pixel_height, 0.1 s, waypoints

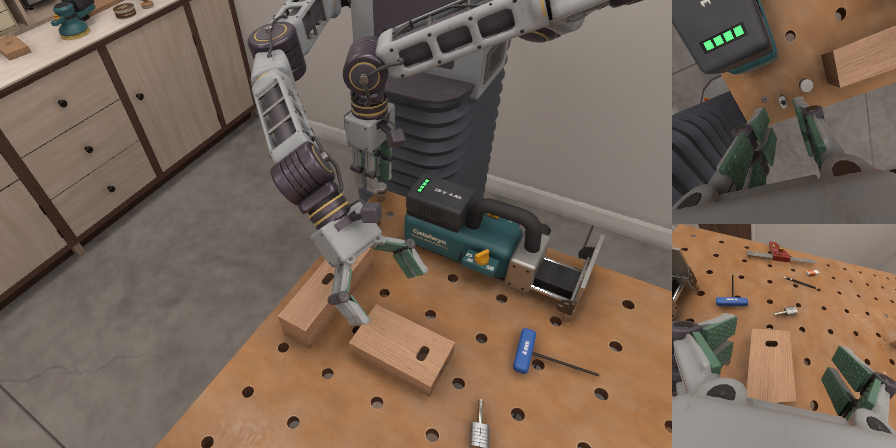R 28 595 424, 52 63 -58, -74 0 -67, 112. L 17 602 726, 0 100 0, -61 0 -79, 34. Camera 741, -7 71 70, 100 9 0

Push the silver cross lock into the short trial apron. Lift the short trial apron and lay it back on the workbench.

R390305125499500500501 L372182117
